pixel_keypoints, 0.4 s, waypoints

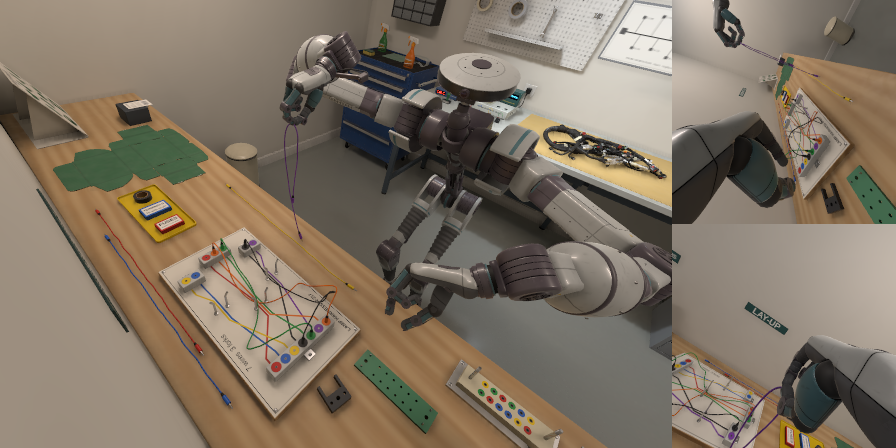R -119 -272 828, -39 85 37, -57 9 -82, 0, tips 25 57 133, 28 72 135, 9 56 79. L 134 191 636, -57 79 22, 71 61 -36, 10, tips 21 -36 153, 23 -79 155, 8 -54 93. Base. Camera 777, 11 -73 -67

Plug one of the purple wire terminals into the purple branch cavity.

R470210387456289392450286390t503520486i503481488m500500500 L566531566540601562528585565t500500500i500500500m500500499 B500500500
